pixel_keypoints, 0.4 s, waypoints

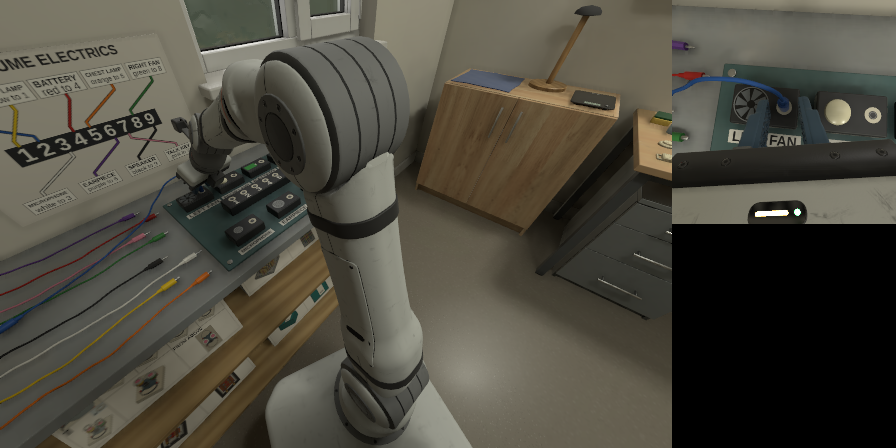R -358 -102 645, -54 31 78, 51 -62 60, 30. Base. Camera 1245, 0 -70 -71

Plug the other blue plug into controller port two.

R366390432352438440370423444 B500500500
